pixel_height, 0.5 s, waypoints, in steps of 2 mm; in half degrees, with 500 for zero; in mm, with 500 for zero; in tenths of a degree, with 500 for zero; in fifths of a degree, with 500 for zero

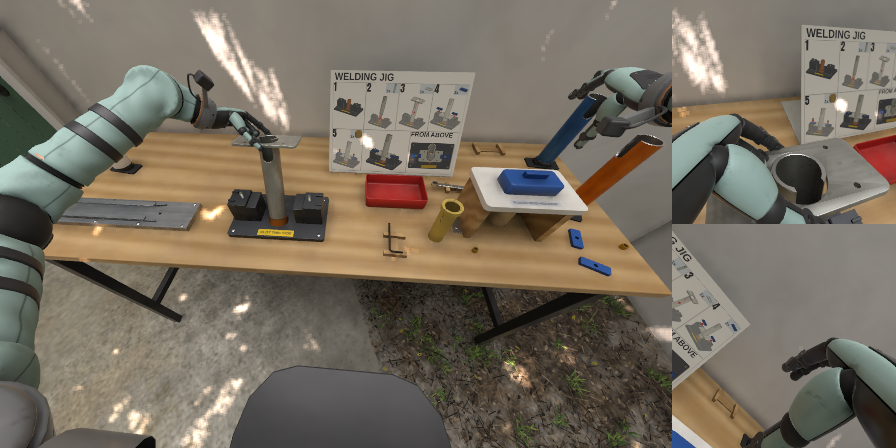R 414 207 384, 16 88 45, 12 -47 87, 79, tips 13 -7 104, 17 85 106, 3 85 105. L -172 309 488, 73 65 -21, -6 -25 -97, 48, tips 12 2 105, 12 -79 106, 5 -38 53. Base. Head 5 45. Camera 1353, -1 79 61, 100 1 0

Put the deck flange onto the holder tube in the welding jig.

R579117573500500500501t500500500i500500500m500500500 L269180473523500499485t501486501i501514501m500500500 B500500500 E499501
